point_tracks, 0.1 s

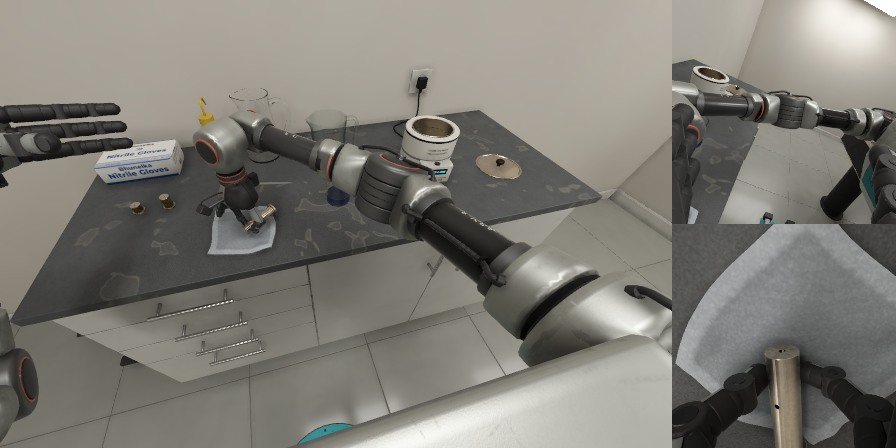R -223 2 666, 0 68 74, -82 -43 39, 18, tips 0 -19 145, 23 94 137, 0 17 146, -23 94 137. L -299 -107 304, 96 -16 24, 28 43 -86, 126, tips 0 76 145, 23 -74 147, 0 -74 147, -23 -74 147. Camera 1417, 0 -67 -74
0: (236.0, 187.8, 0.578)
1: (254.1, 226.9, 0.659)
2: (244.0, 220.6, 0.674)
3: (0.000, -0.019, 0.145)
4: (0.023, 0.094, 0.137)
5: (0.000, 0.017, 0.146)
6: (-0.023, 0.094, 0.137)
10: (-50.2, 140.6, 0.275)
11: (39.2, 142.2, 0.241)
12: (111.6, 126.0, 0.367)
13: (0.000, 0.076, 0.145)
14: (0.023, -0.074, 0.147)
15: (0.000, -0.074, 0.147)
16: (-0.023, -0.074, 0.147)

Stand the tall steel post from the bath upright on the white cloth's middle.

0: (235.6, 186.2, 0.575)
1: (251.8, 224.3, 0.659)
2: (245.5, 220.4, 0.668)
3: (0.000, 0.001, 0.136)
4: (0.023, 0.089, 0.139)
5: (0.000, -0.011, 0.132)
6: (-0.023, 0.090, 0.139)
10: (-50.4, 140.7, 0.275)
11: (39.0, 142.3, 0.241)
12: (111.5, 126.1, 0.366)
